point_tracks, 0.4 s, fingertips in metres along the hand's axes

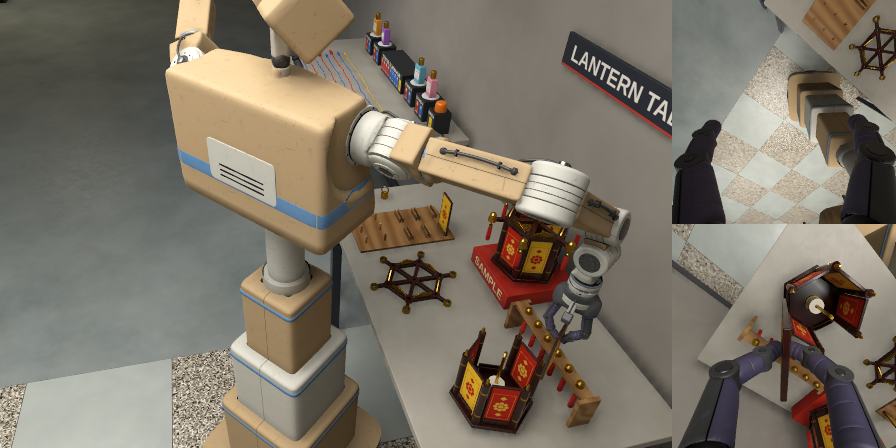R 486 242 1171, -3 78 62, -78 -41 47, 0, tips 0 -8 145, 0 8 146. L -139 -403 1578, -3 79 62, 80 38 -46, 126, tips 0 75 146, 0 -74 147. Base. Camera 1231, 2 -79 -62
0: (577.2, 296.3, 1.096)
1: (564.4, 337.2, 1.167)
2: (555.4, 332.5, 1.176)
3 thumb: (0.000, -0.008, 0.145)
4 index: (0.000, 0.008, 0.146)
10: (286.1, 43.7, 1.504)
11: (306.9, 91.4, 1.544)
12: (268.7, 78.0, 1.611)
13 thumb: (0.000, 0.075, 0.146)
14 index: (0.000, -0.074, 0.147)
base: (0.000, 0.000, 0.000)

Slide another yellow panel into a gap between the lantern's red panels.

0: (566.0, 322.8, 1.144)
1: (554.3, 360.6, 1.215)
2: (545.7, 355.9, 1.224)
3 thumb: (0.000, 0.013, 0.135)
4 index: (0.000, -0.022, 0.128)
10: (286.4, 43.8, 1.504)
11: (307.1, 91.5, 1.544)
12: (268.9, 78.0, 1.611)
